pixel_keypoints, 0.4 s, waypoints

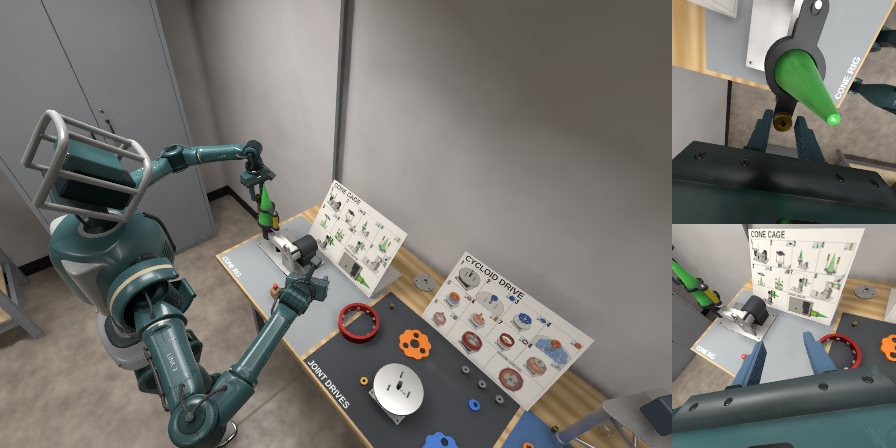R -62 160 994, 17 -10 98, 97 20 -15, 53. L -320 -115 1365, -7 74 67, -72 42 -55, 31. Base. Camera 1088, 5 -74 -67

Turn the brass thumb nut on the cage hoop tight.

R468596500 L419420500420462497423451504 B500500500
